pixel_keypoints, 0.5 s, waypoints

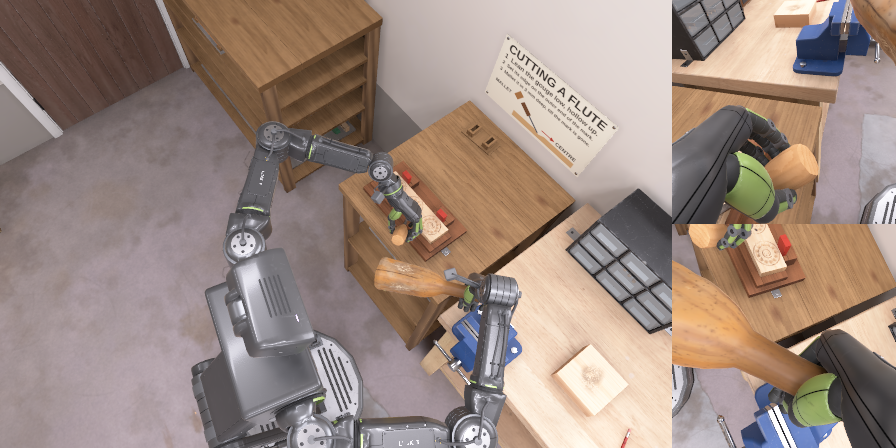R 322 204 1235, -20 69 70, 32 -63 71, 0, tips 13 52 118, 20 40 121, 5 35 118, -11 44 118, -29 48 108. L 188 31 1409, -14 75 65, -95 -29 12, 32, tips 6 -22 123, 21 -68 125, 5 -69 125, -13 -68 122, -28 -66 109. Base. Camera 2278, -2 -42 -91

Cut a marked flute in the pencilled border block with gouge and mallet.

R645577495625625496626616496t503525486i497480487m499500500r500500500l500500501 L573468497557513497569519498t506459483i500521493m500512496r501507498l500500500 B500500500
